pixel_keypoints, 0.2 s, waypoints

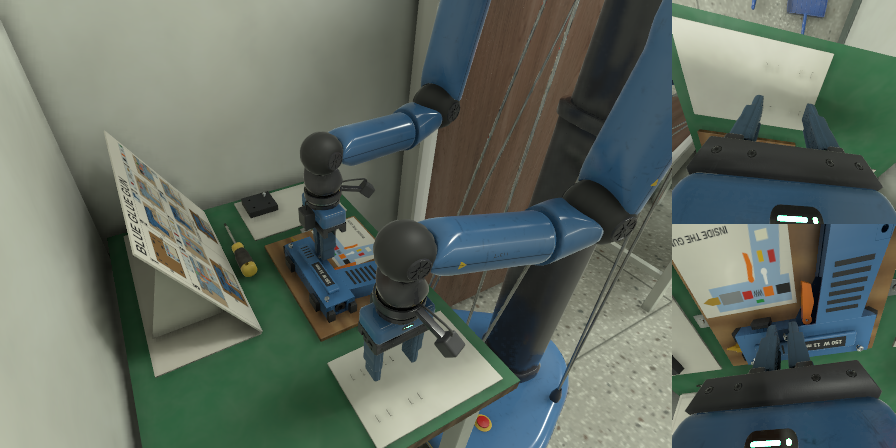R -23 52 882, 1 78 62, 47 55 -69, 16. L 85 207 653, 1 78 62, -88 30 -37, 56. Base. Camera 1432, -1 -78 -62

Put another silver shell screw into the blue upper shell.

R486466500483528503493546497 L560623500 B500500500
